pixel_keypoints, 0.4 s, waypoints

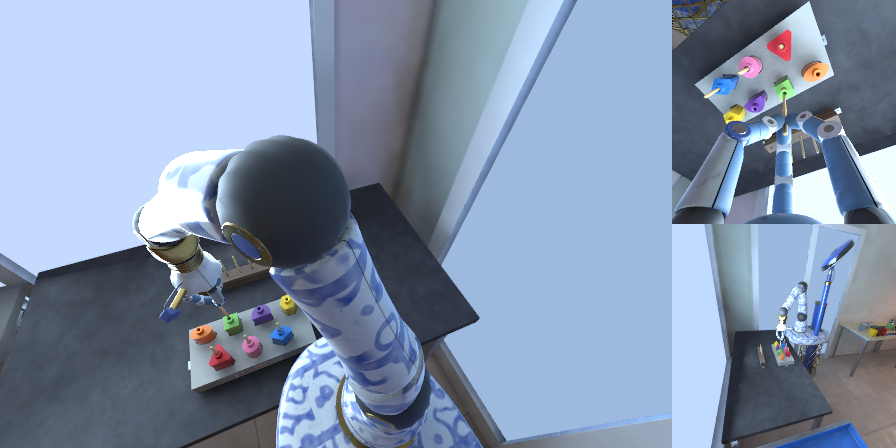R -270 164 627, 0 66 75, -78 -47 41, 0, tips 0 -8 146, 8 5 147, -6 3 146. Base. Camera 802, 0 -66 -75

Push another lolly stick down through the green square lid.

R361562518382611513378606509t500507496i489493493m511496494 B500500500
